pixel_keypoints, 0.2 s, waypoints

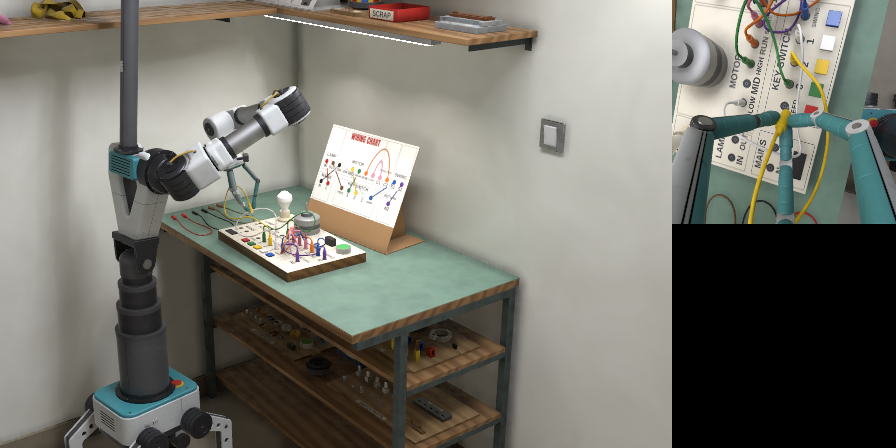R -288 -55 3011, 33 91 24, -91 38 -17, 6, tips 0 -11 199, 6 7 198, -6 6 198. Base. Camera 1935, 0 -94 -34

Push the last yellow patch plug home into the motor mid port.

R418425490430471500425472501t500517494i484487492m515489493 B500500500
